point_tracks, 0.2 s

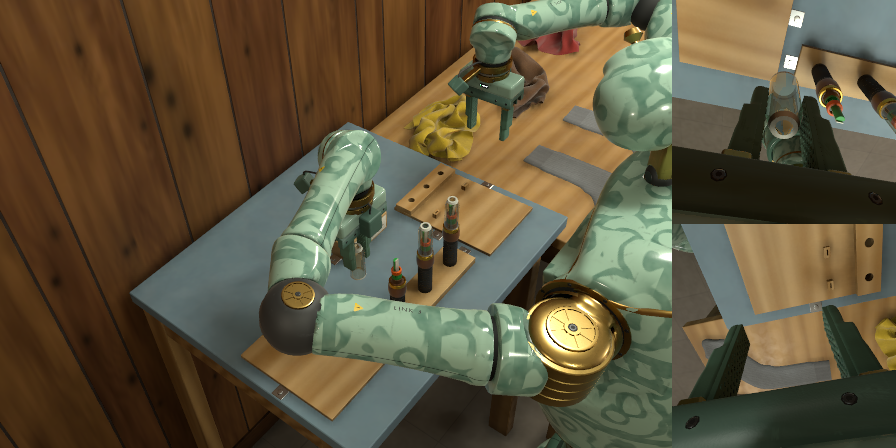R 290 -185 1424, 8 72 69, -76 -40 51, 60. L 34 52 1227, 7 72 69, 65 -56 52, 26. Base. Camera 1097, -8 -72 -69
0: (490.7, 72.0, 1.342)
1: (505.3, 133.2, 1.403)
2: (468.9, 119.3, 1.444)
10: (351.6, 200.8, 1.144)
11: (364.4, 246.8, 1.239)
12: (346.8, 263.0, 1.215)
base: (0.000, 0.000, 0.000)

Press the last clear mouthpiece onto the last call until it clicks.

0: (490.7, 72.0, 1.342)
1: (505.3, 133.1, 1.404)
2: (468.9, 119.3, 1.444)
10: (375.2, 175.4, 1.137)
11: (381.9, 228.0, 1.224)
12: (374.4, 235.0, 1.214)
